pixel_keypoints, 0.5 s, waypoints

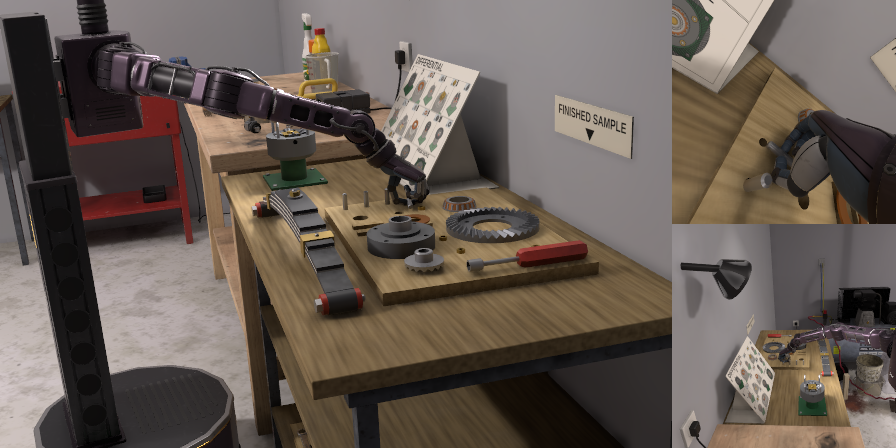R 154 -36 1691, 8 95 30, 100 -6 -4, 1, tips 15 29 90, 16 48 91, 5 36 62, -9 34 55, -18 33 50. Base. Camera 514, -7 -95 -31

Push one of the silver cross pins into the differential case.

R569362494568448494575447494t501507497i501494497m500500494r500500496l501500497 B500500500
